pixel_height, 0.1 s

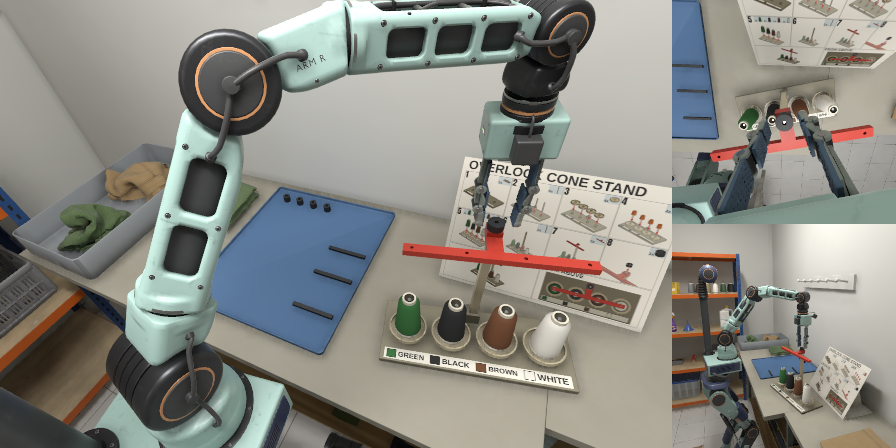R 223 426 449, 0 100 0, 99 0 -15, 45. Base. Camera 757, -8 68 73, 99 11 0

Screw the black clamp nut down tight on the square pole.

R498201361
